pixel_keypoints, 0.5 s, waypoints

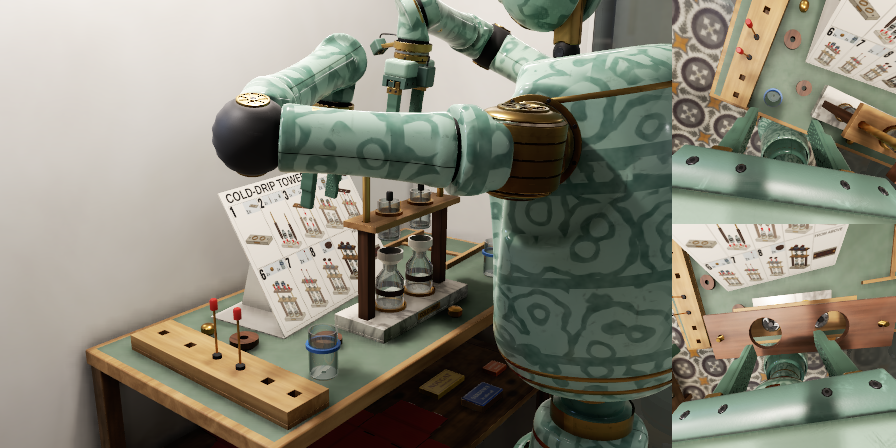R 125 -186 1289, -10 94 34, 56 -23 80, 74. L -26 -46 1105, -13 93 36, 50 -25 83, 65. Base. Camera 564, -2 -96 -27

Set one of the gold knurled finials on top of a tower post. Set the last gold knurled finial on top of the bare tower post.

R573261495551362496573353498 L492347500
